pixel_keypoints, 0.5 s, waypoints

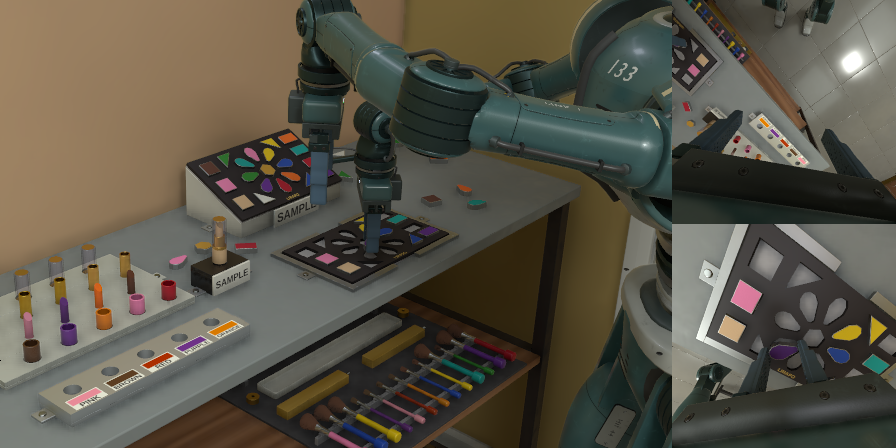R 59 26 1852, -4 91 41, -7 -41 91, 38. L -18 -62 1440, -4 91 42, -6 42 -91, 110. Base. Camera 1672, 3 -91 -42

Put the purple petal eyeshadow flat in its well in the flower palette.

R537428501535536503532516500 B501500500
